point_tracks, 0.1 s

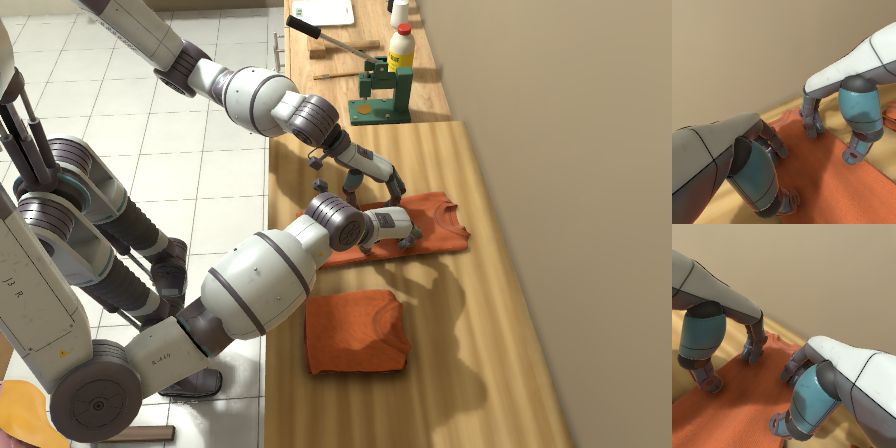R 105 40 1084, 1 43 91, 96 -27 11, 56, tips 21 20 154, 30 96 155, 6 97 155. L 85 -39 1145, 7 75 66, -100 6 3, 56, tips 21 -20 153, 30 -96 154, 5 -96 155. Base. Camera 922, 0 -60 -80
0: (387.3, 217.6, 0.975)
1: (366.2, 246.3, 1.080)
2: (399.1, 236.6, 1.088)
3: (0.021, 0.020, 0.154)
4: (0.030, 0.096, 0.155)
5: (0.006, 0.097, 0.155)
10: (370.7, 163.3, 1.066)
11: (355.4, 207.4, 1.146)
12: (388.3, 205.3, 1.144)
13: (0.021, -0.020, 0.153)
14: (0.030, -0.096, 0.154)
15: (0.005, -0.096, 0.155)
base: (0.000, 0.000, 0.000)

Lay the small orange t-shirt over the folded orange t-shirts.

0: (387.2, 218.2, 0.977)
1: (366.2, 246.8, 1.081)
2: (399.1, 237.2, 1.090)
3: (0.021, 0.019, 0.154)
10: (370.8, 164.3, 1.067)
11: (355.4, 208.2, 1.147)
12: (388.4, 206.2, 1.145)
13: (0.021, -0.019, 0.153)
15: (0.005, -0.096, 0.154)
